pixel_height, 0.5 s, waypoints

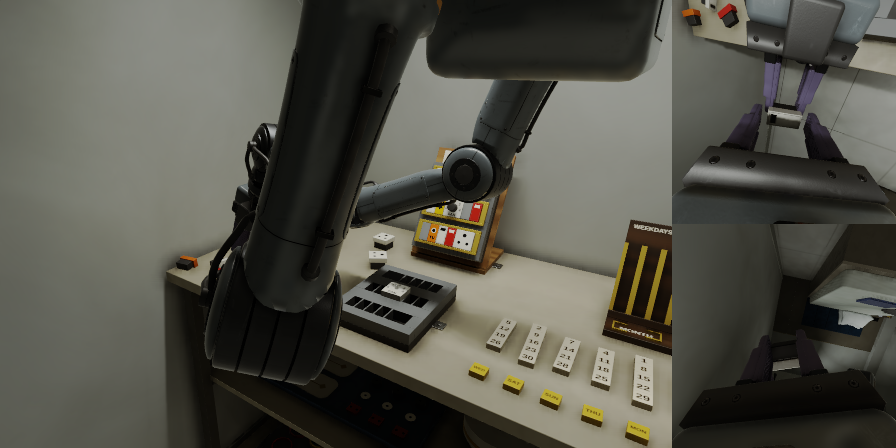R -150 355 716, -65 26 -72, 75 37 -55, 35. L -145 321 700, -29 93 22, 75 37 -55, 60. Base. Camera 500, 0 35 94, 100 1 0

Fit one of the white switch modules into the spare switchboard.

R252268145500500500490 L252256176500500500460
